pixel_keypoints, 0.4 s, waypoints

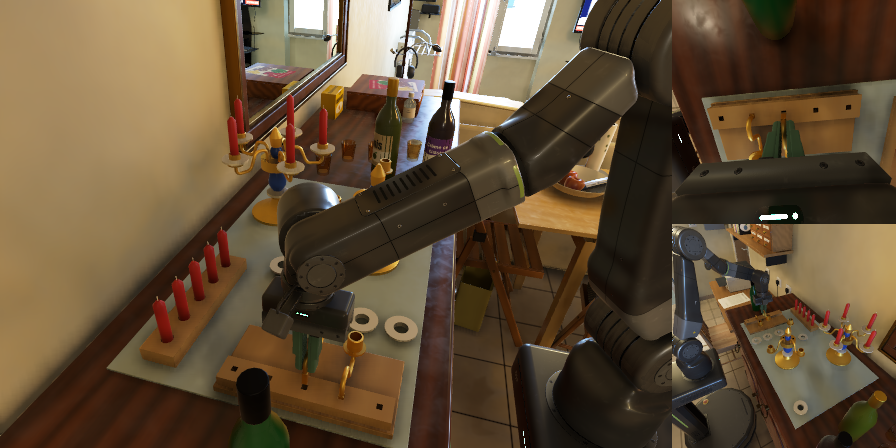R -41 191 590, -6 86 50, -96 -18 20, 7. Base. Camera 563, 4 -84 -54

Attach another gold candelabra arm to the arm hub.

R483557519485662517474654521
